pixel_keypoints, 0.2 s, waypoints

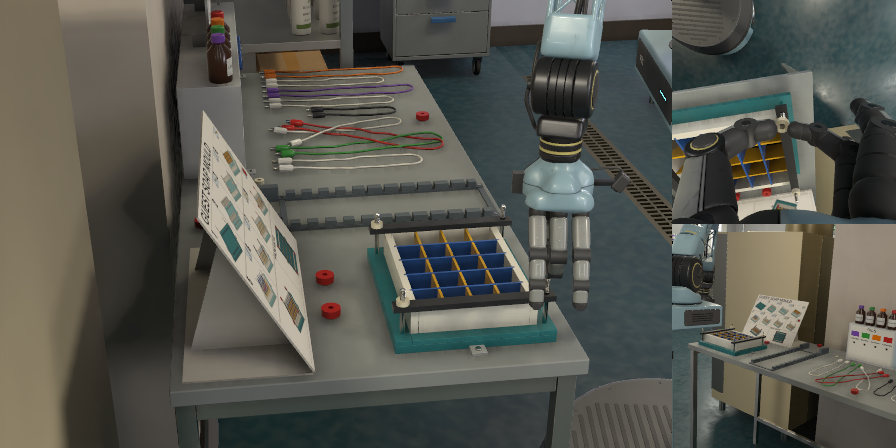R 321 66 1519, 1 92 38, -8 38 -92, 12, tips 0 -21 158, 30 95 176, 0 14 160, -30 95 176. Base. Camera 1736, -2 -90 -44

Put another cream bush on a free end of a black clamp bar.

R718456500711564497712572504t500507497i500500500m500491495r500500500 B500500500
